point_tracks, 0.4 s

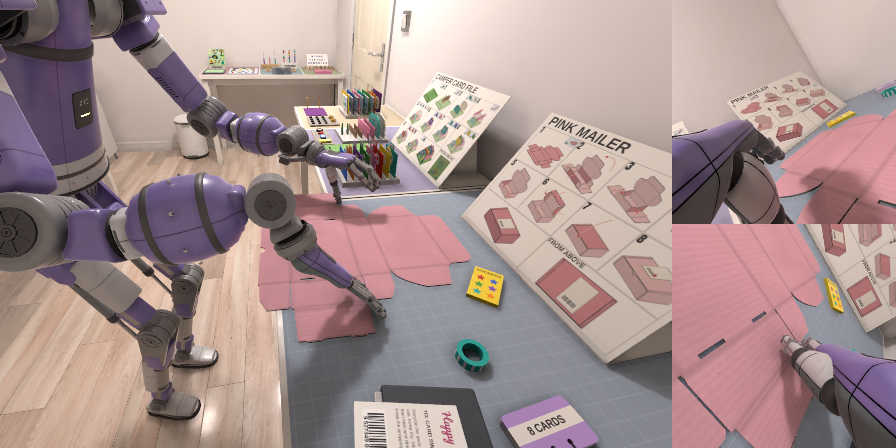R -28 159 518, -16 97 20, 94 8 33, 31, tips 56 104 74, 27 145 94, 3 155 101, -18 145 97. L 49 -81 815, 45 86 23, -80 28 53, 95, tips 14 7 125, 21 -101 126, 4 -105 126, -13 -106 121. Base. Camera 1214, 3 -83 -56
0: (329.2, 249.8, 0.494)
1: (303.6, 318.0, 0.510)
2: (332.6, 317.3, 0.527)
3: (0.056, 0.104, 0.074)
4: (0.027, 0.145, 0.094)
5: (0.003, 0.155, 0.101)
6: (-0.018, 0.145, 0.097)
10: (333.0, 150.8, 0.787)
11: (336.1, 199.4, 0.845)
12: (372.5, 184.8, 0.784)
13: (0.014, 0.007, 0.125)
14: (0.021, -0.101, 0.126)
15: (0.004, -0.105, 0.126)
16: (-0.013, -0.106, 0.121)
base: (0.000, 0.000, 0.000)

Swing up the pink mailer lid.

0: (296.2, 257.6, 0.478)
1: (270.3, 327.6, 0.494)
2: (300.6, 326.9, 0.510)
4: (0.029, 0.145, 0.093)
5: (0.005, 0.153, 0.103)
10: (310.3, 154.4, 0.773)
11: (315.0, 203.7, 0.831)
12: (350.7, 188.9, 0.770)
13: (0.019, 0.018, 0.121)
14: (0.021, -0.105, 0.124)
15: (0.004, -0.106, 0.125)
16: (-0.013, -0.107, 0.122)
